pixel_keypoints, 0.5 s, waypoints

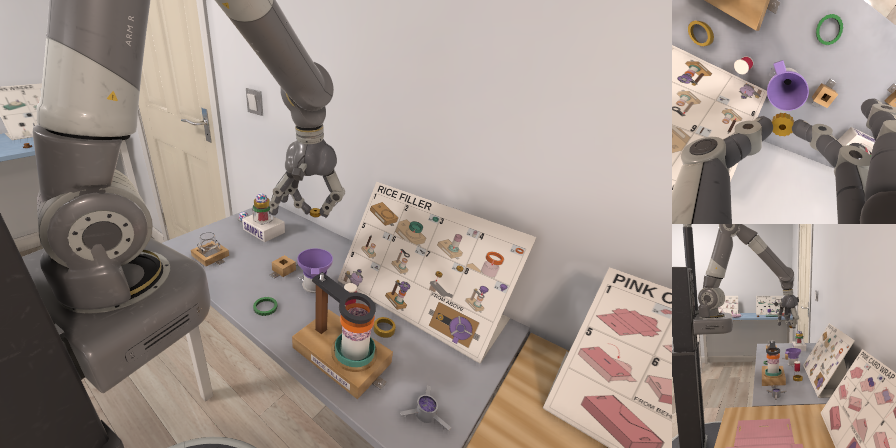R -52 -41 874, 2 81 58, -96 -16 25, 22, tips 0 -25 175, 30 95 176, 0 20 177, -30 95 176. Camera 654, 3 -87 -49

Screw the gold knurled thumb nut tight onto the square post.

R482442339490517356478516349t500509497i500500500m500489496r500500500
